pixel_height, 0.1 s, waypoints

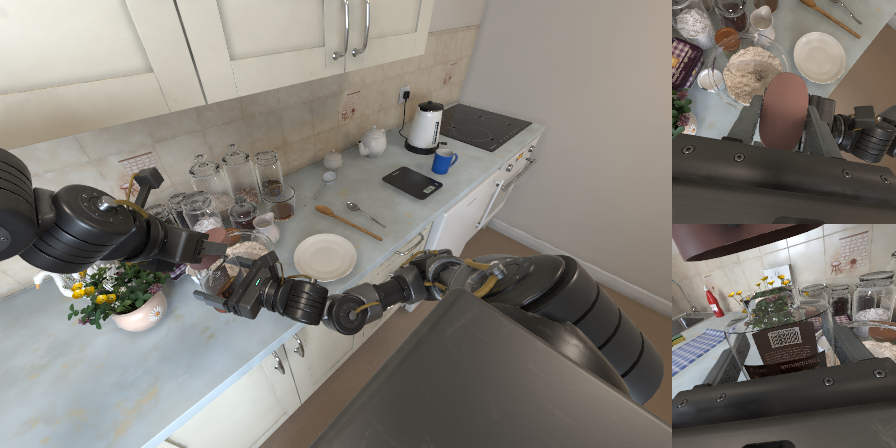R -255 459 341, -95 0 30, 30 0 95, 87. L -238 355 334, 19 77 61, 95 0 -30, 49. Camera 655, 0 67 74, 100 0 0

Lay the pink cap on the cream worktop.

R215275198500500500490 L186262294500501500490
